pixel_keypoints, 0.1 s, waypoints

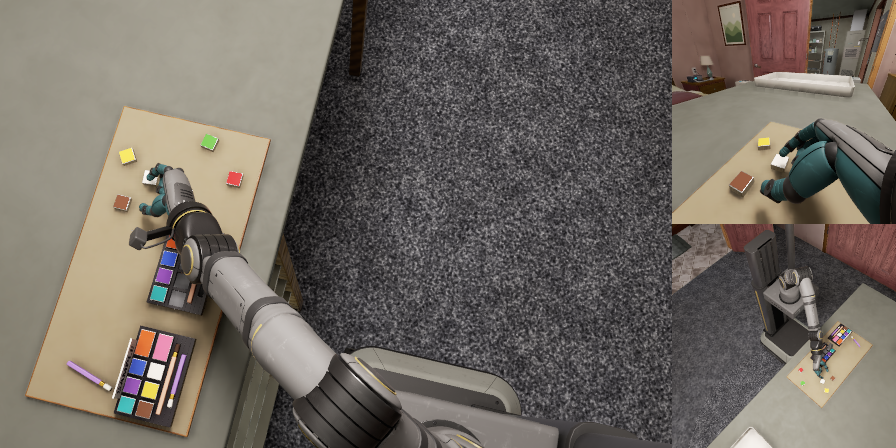R -289 -50 1043, -70 5 71, 16 -96 22, 23, tips 12 15 105, 13 64 105, 5 36 62. Base. Camera 1048, 1 -25 -97

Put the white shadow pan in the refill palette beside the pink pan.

R358414521312445516317411516t500500500i500500500m500500500 B500500500
